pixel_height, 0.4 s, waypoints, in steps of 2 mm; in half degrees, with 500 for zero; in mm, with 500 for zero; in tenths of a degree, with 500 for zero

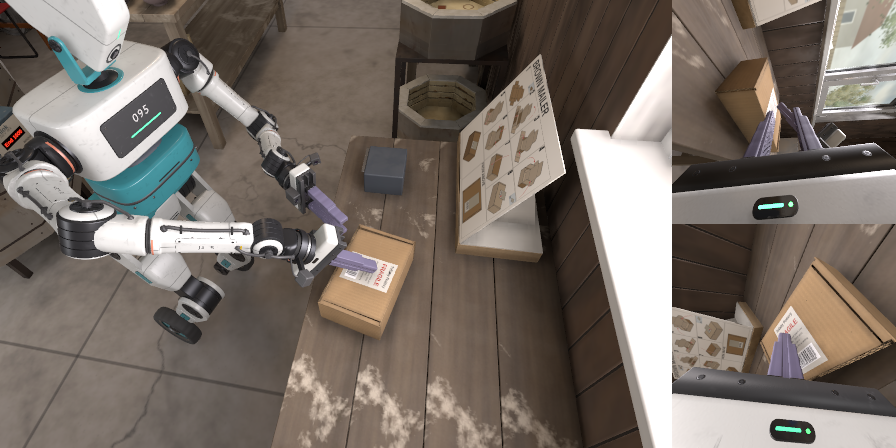R 20 773 483, 76 64 13, -63 77 -11, 0. L -44 753 590, 65 10 -75, 9 -99 -5, 35. Base. Camera 1634, -6 79 62, 100 7 0

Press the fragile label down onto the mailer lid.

R366268423500498501500 L352196449498508500515 B500500500
